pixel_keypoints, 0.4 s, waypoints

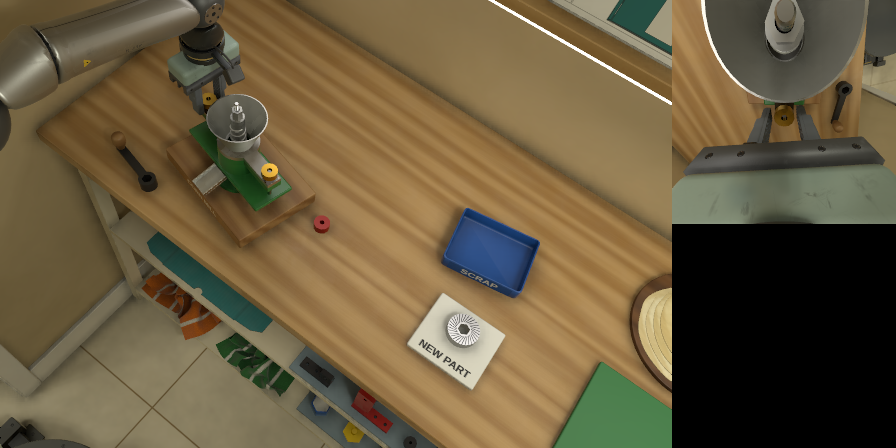R -222 -216 1140, -10 48 87, -72 57 -40, 35. Base. Camera 1052, 10 -48 -87

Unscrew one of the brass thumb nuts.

R367241500378312493367316507 B500500500
